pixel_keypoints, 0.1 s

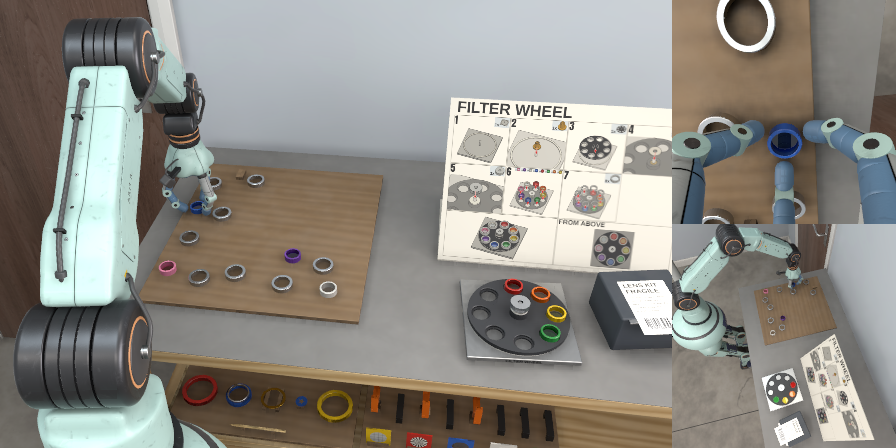R -287 -43 1340, 3 78 62, -70 -43 57, 40, tips 0 -28 146, 24 14 146, -24 14 147. Base. Camera 829, -2 -78 -63

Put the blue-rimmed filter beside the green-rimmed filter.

R352394500369474502354460498t500505500i496498500m504497500
